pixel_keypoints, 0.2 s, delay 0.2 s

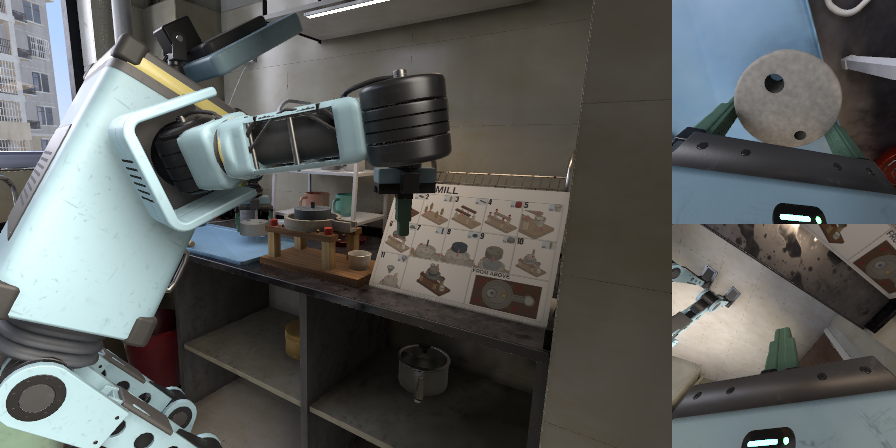R 132 10 791, 0 98 19, 99 -3 12, 0. L -305 15 1502, -1 98 19, 96 -5 28, 107. Base. Camera 363, 1 -98 -19

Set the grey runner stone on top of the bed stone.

R567415499559507499571506500 L420429474437477475405479476 B500500500
